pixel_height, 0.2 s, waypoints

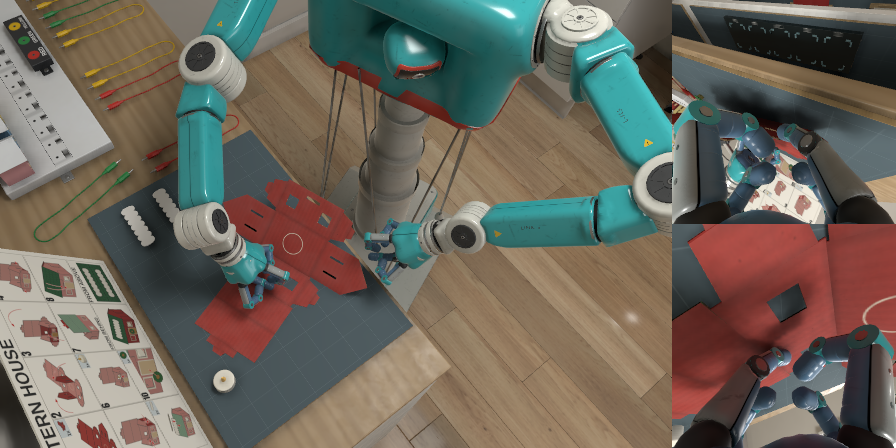R -87 996 393, 46 88 -12, 85 -47 -21, 6, tips 0 0 123, 19 0 91, 0 20 91, -19 0 91. L 107 953 438, -67 73 9, 73 68 -10, 7, tips 0 1 124, 19 0 91, 0 -19 91, -19 0 91. Base. Camera 1017, 3 88 47, 100 -4 0

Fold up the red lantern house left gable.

R268285014501500501518t500482508i500500500m500500500r500500501 L373260059500500499499t500500499i500500500m500501500r500500501 B500500500
